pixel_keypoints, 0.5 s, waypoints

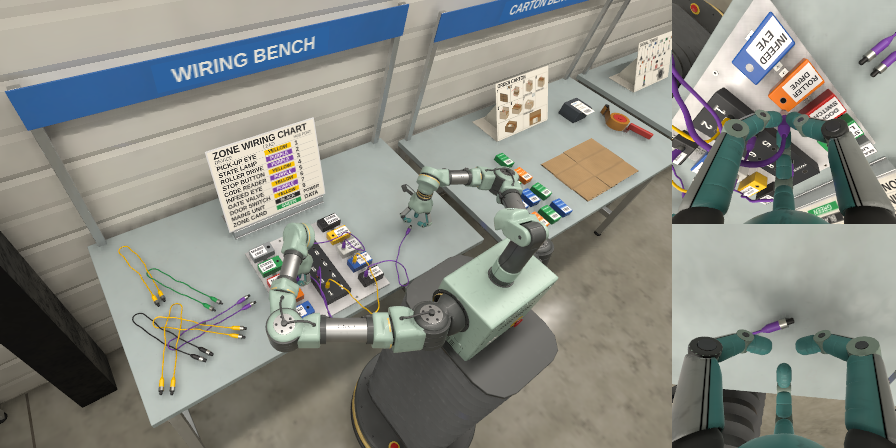R 313 -11 1687, -9 63 77, 98 -10 19, 30, tips 0 -23 132, 20 11 132, -20 12 132. L -129 186 1409, -9 63 77, -94 21 -28, 9, tips 0 11 146, 10 -5 147, -12 -7 146. Base. Camera 1332, 9 -63 -77

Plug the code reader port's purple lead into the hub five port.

R584464500570495499584493501t500499500i500500500m500500500 L461554506458585507463583505t500489494i484509490m514508492 B500500500
